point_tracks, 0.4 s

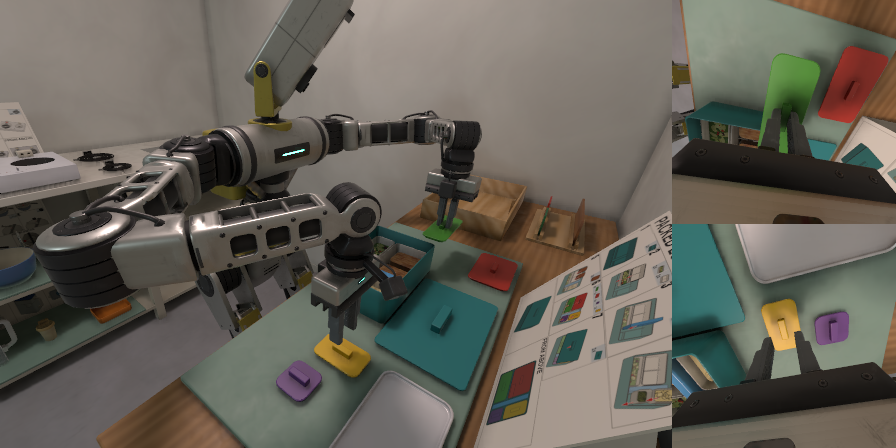R 12 168 500, -4 90 44, -60 33 -73, 30. L 269 -6 766, -3 89 45, 80 29 -52, 11. Base. Camera 449, 4 -90 -44
0: (347.1, 265.0, 0.447)
1: (351.3, 318.7, 0.518)
2: (333.4, 336.4, 0.482)
10: (453.7, 173.9, 0.712)
11: (450.0, 222.5, 0.758)
12: (437.6, 219.0, 0.774)
base: (0.000, 0.000, 0.000)

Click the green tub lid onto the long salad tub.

0: (346.9, 264.7, 0.447)
1: (351.3, 318.5, 0.518)
2: (333.4, 336.2, 0.482)
10: (410.4, 174.9, 0.691)
11: (406.9, 224.1, 0.740)
12: (399.2, 221.6, 0.751)
